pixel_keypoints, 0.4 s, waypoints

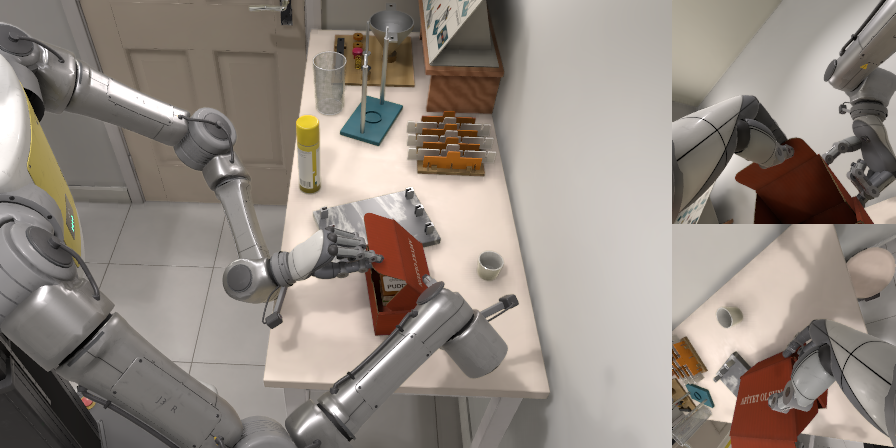R 183 130 1105, -33 -57 76, 30 69 65, 43, tips 12 11 134, 18 93 136, 7 47 80, -11 43 71. L 66 65 1054, 96 10 25, -25 66 70, 0, tips 18 -46 134, 18 -58 136, 7 -47 70, -11 -45 62. Base. Camera 1011, 0 -67 -74

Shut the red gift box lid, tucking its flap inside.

R628673501594590503600618500t500499500i498498500m499499500r500500499 L473559520537572520540562520t500487495i503517493m500499498r500498498 B500500500
